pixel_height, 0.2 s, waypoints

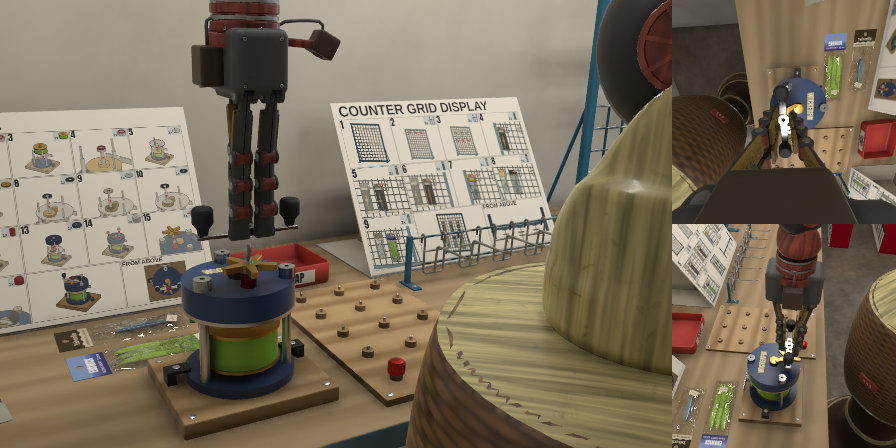R -84 179 647, 0 100 0, -46 0 89, 15. Camera 385, 1 28 96, 100 -2 0

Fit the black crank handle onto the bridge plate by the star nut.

R247217203500500500494
